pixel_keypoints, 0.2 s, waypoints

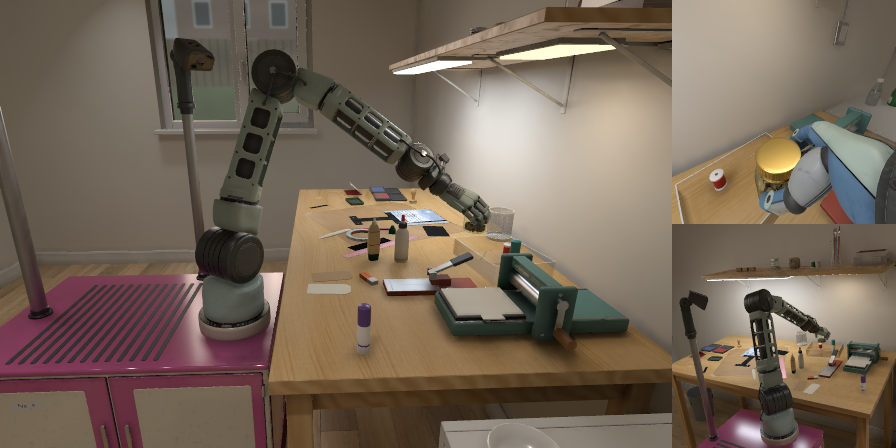R 371 -26 1094, 51 62 59, 60 24 -77, 52, tips 12 8 104, 18 72 105, 3 74 105, -10 69 102, -23 69 92. Camera 469, 0 -95 -30

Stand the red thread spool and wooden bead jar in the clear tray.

R631444514633484511653491525t501521497i500489499m501491499r500498500l500501500
